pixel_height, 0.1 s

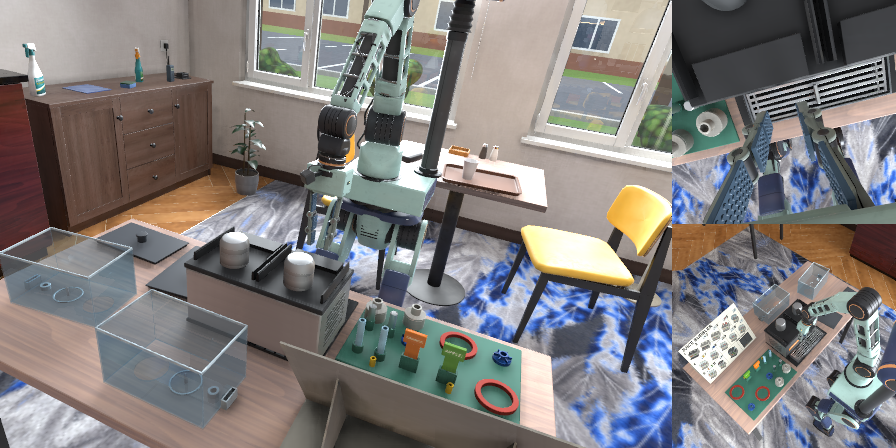R 18 499 938, -4 100 -8, -93 -1 38, 32. Base. Camera 691, 5 44 90, 99 -11 0

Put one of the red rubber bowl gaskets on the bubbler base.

R335233222501500499502 B500500500
